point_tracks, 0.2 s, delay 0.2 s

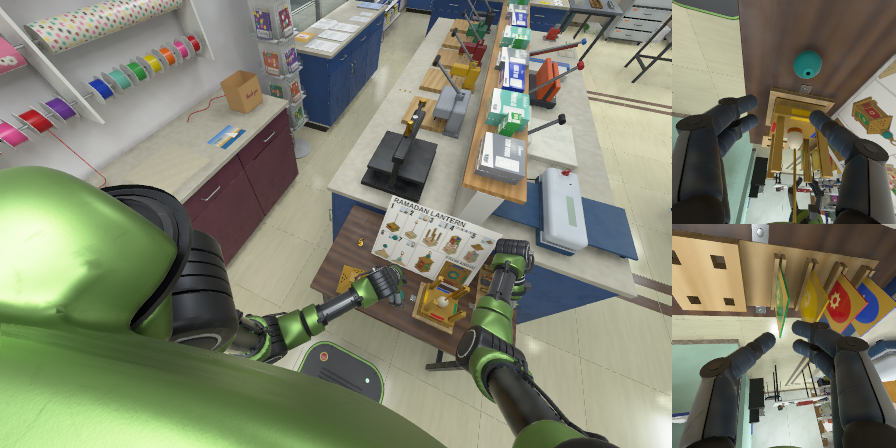R 615 255 822, 45 50 74, 20 -86 47, 17, tips 0 -18 145, 12 17 146, -12 16 147. L 236 253 842, 38 63 68, 32 -78 54, 55, tips 0 37 145, 12 -36 147, -12 -36 146. Base. Camera 984, 0 -55 -83
0: (511.0, 284.1, 0.733)
1: (507.9, 299.7, 0.813)
2: (506.3, 289.2, 0.830)
3: (0.000, -0.018, 0.145)
4: (0.012, 0.017, 0.146)
5: (-0.012, 0.016, 0.147)
10: (392.5, 276.6, 0.761)
11: (401.1, 282.5, 0.863)
12: (397.7, 301.9, 0.822)
13: (0.000, 0.037, 0.145)
14: (0.012, -0.036, 0.147)
15: (-0.012, -0.036, 0.146)
base: (0.000, 0.000, 0.000)

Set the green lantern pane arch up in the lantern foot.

0: (508.0, 281.8, 0.756)
1: (506.5, 299.7, 0.829)
2: (506.9, 289.9, 0.845)
3: (0.000, -0.017, 0.146)
10: (392.6, 276.6, 0.761)
11: (401.2, 282.5, 0.863)
12: (397.8, 301.9, 0.822)
15: (-0.012, -0.035, 0.146)
